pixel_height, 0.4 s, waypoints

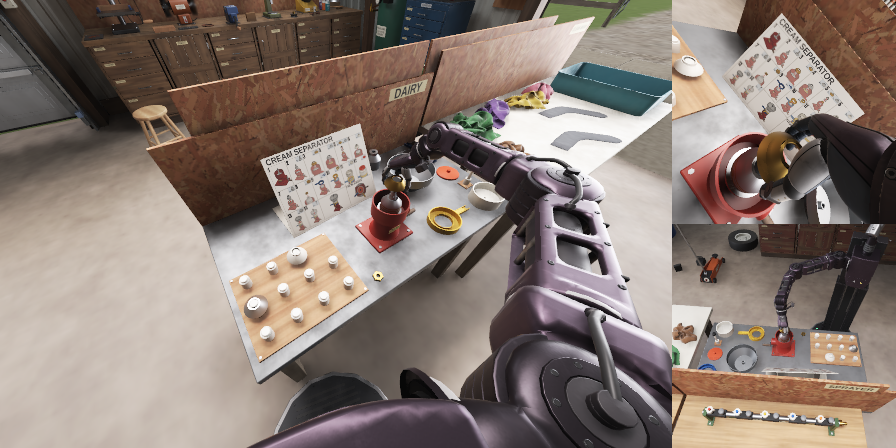R 187 459 540, 7 100 -6, -74 9 67, 56, tips 13 5 105, 20 76 105, 5 71 105, -9 36 47, -18 35 43. Base. Head -18 50. Camera 679, 0 77 64, 100 0 0

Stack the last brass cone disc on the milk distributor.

R394187207500500500485t501514500i499491501m500499500r500499501l500500500
